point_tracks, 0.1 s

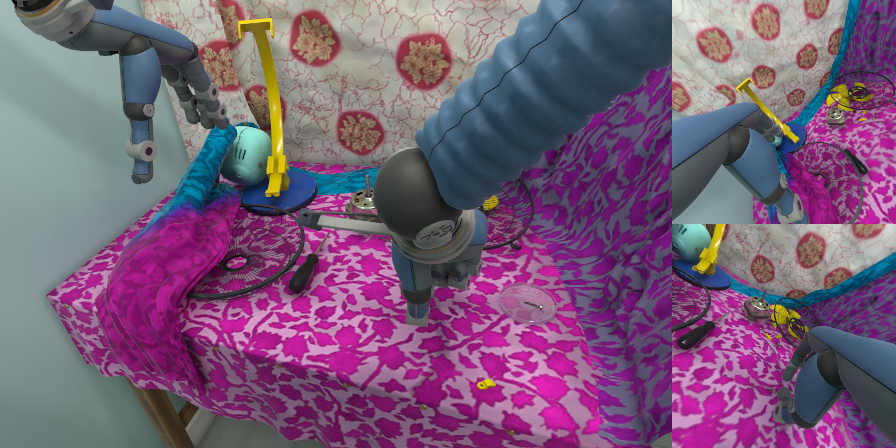R 136 113 678, 10 81 58, 42 -56 72, 5, tips 29 53 176, 32 97 179, 10 70 119, -18 65 106. L -237 -130 697, 9 81 58, -36 57 -74, 154, tips 26 17 196, 37 -167 198, 7 -168 200, -22 -169 194. Camera 543, -9 -81 -58
0: (427.7, 234.9, 0.608)
1: (423.5, 304.2, 0.669)
2: (428.0, 292.9, 0.687)
3: (0.029, 0.053, 0.176)
4: (0.032, 0.097, 0.179)
5: (0.010, 0.070, 0.119)
6: (-0.018, 0.065, 0.106)
10: (156.0, 59.3, 0.628)
11: (142.9, 165.4, 0.632)
12: (212.7, 116.7, 0.761)
13: (0.026, 0.017, 0.196)
14: (0.037, -0.167, 0.198)
15: (0.007, -0.168, 0.200)
16: (-0.022, -0.169, 0.194)

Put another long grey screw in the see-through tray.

0: (426.5, 238.2, 0.613)
1: (422.4, 306.8, 0.674)
2: (427.0, 295.6, 0.691)
5: (0.010, 0.070, 0.120)
10: (156.0, 59.4, 0.628)
11: (142.9, 165.5, 0.633)
12: (212.7, 116.6, 0.761)
